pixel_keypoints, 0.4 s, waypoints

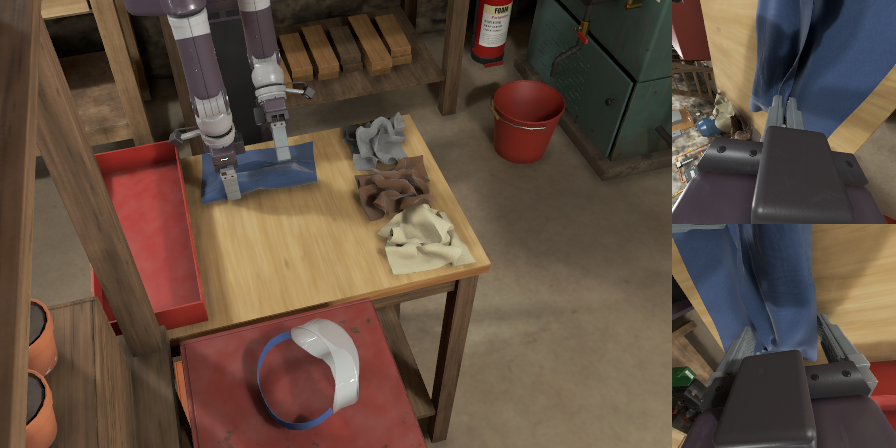R -232 -101 1525, 6 62 78, 25 75 -61, 90. L -118 -154 1564, 19 98 4, -15 -1 99, 8. Base. Camera 1874, -3 -68 -74

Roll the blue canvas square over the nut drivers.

R384372500390404500398457500 L437317500447397502447395498 B500500500
